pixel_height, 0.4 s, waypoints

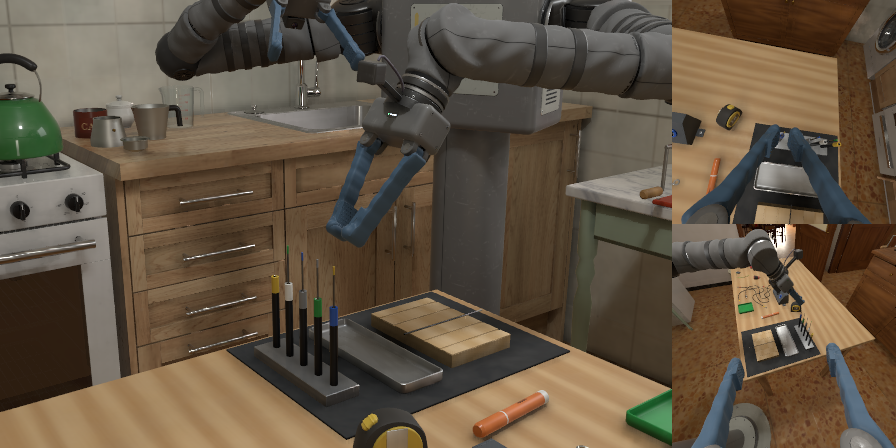R -30 80 1239, 23 61 -76, -91 -13 -39, 124. L 13 252 859, -48 81 -35, -58 0 81, 13. Camera 459, 0 27 96, 100 0 0

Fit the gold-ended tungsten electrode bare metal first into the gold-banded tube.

L334274154500500500500
